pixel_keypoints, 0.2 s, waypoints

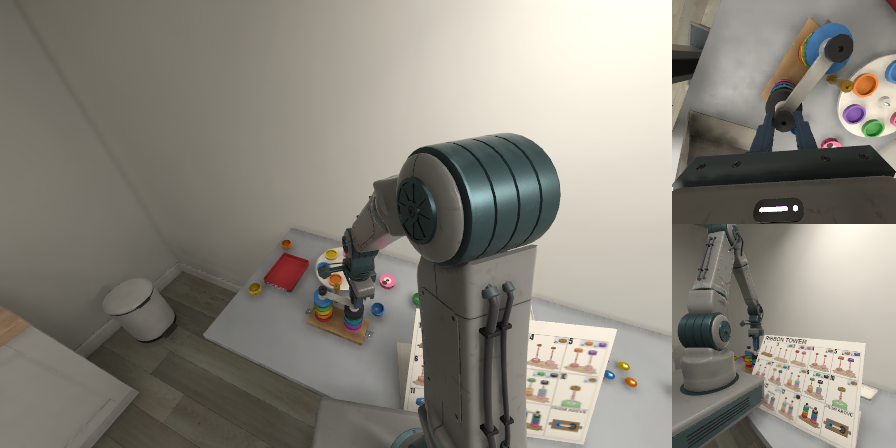R 55 212 698, -1 77 64, -31 -61 73, 25. Base. Camera 781, 0 -76 -65

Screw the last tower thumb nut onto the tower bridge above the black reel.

R521571505519616517518608491 B500500500
